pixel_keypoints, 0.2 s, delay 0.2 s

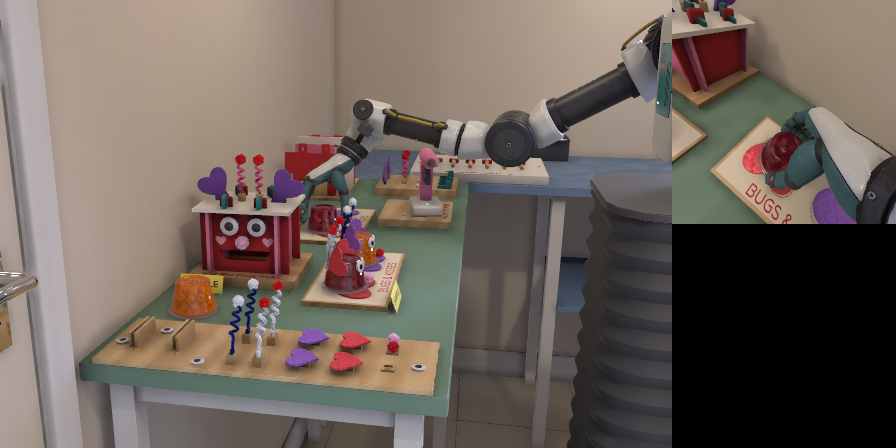R -26 -17 1536, 2 100 -7, -100 2 -5, 69, tips 15 4 125, 21 88 126, 4 90 125, -13 86 122, -28 87 109. Base. Camera 434, 0 -96 -27

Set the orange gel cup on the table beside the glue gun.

R486399499510482499464483499t500496500i500506500m500503500r500508500l500508498
